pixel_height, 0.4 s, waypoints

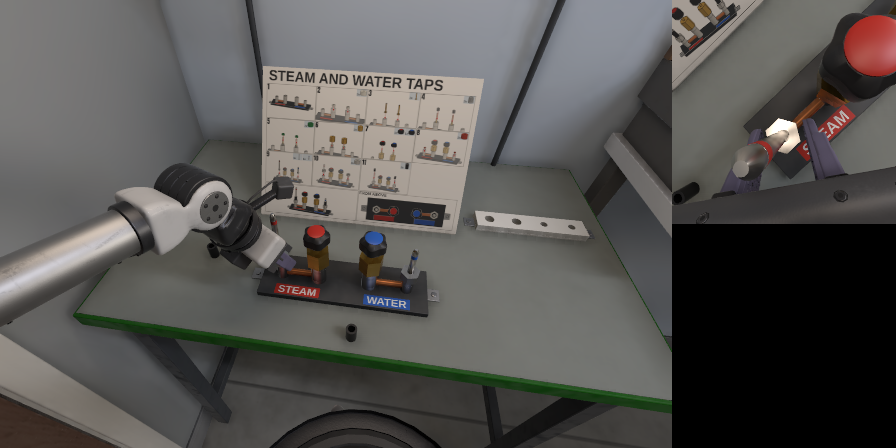R -99 448 356, 28 90 34, 77 0 -64, 38. Base. Head 8 46. Camera 515, 0 72 70, 100 0 0

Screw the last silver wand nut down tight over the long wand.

R278255067500494499480 B500500500
